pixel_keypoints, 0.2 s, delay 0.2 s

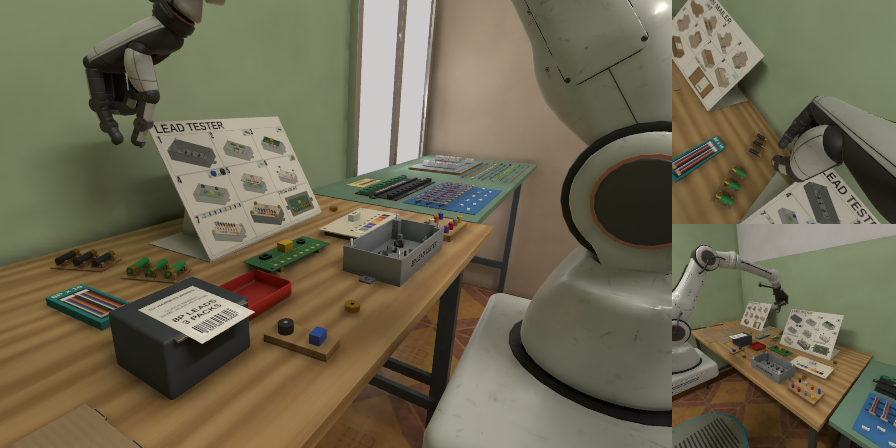R -358 -154 665, -9 95 31, -99 -13 10, 5, tips 22 47 177, 22 85 178, 9 62 106, -14 57 94, -30 56 85. Base. Camera 317, 2 -95 -31

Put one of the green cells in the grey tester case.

R287262505300376504285372505t500500499i500501500m500500500r500500500l500500500 B500500500
